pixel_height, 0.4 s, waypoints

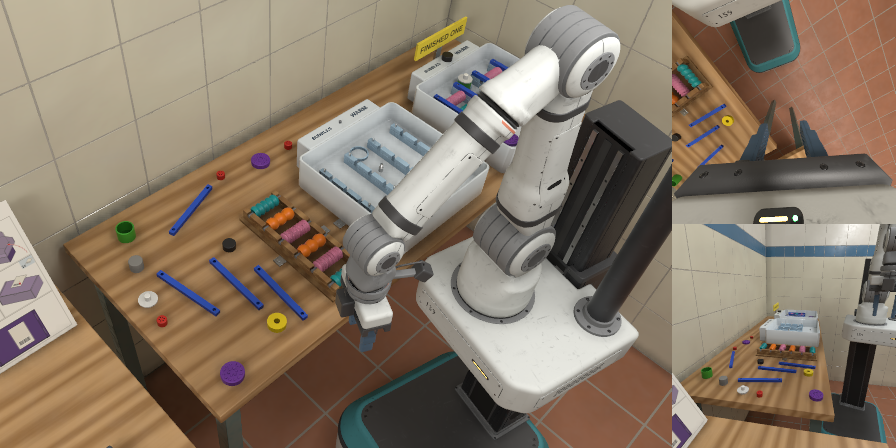R 106 970 620, 1 100 -1, 30 -1 -95, 44. Base. Camera 1255, 5 75 66, 100 -7 0

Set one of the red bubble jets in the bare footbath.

R342270254501528500493
